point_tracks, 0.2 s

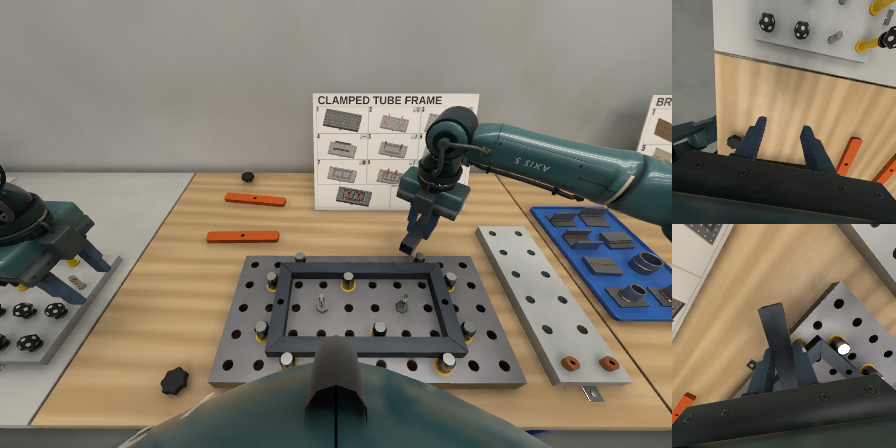R 171 10 538, 0 69 72, 80 43 -42, 25. L -392 90 415, 0 70 71, 5 -71 70, 48. Base. Head 0 45. Camera 1351, 0 -71 -71
0: (434.5, 180.5, 0.452)
1: (408.6, 223.2, 0.548)
2: (428.9, 232.8, 0.529)
10: (22.3, 227.6, 0.329)
11: (101.0, 262.5, 0.439)
12: (70.3, 299.8, 0.391)
base: (0.000, 0.000, 0.000)
head: (0.000, 0.785)

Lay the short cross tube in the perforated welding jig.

0: (415.3, 197.5, 0.419)
1: (396.0, 244.1, 0.508)
2: (406.5, 247.1, 0.502)
10: (22.1, 227.6, 0.329)
11: (100.9, 262.5, 0.438)
12: (70.2, 299.8, 0.391)
head: (-0.002, 0.785)
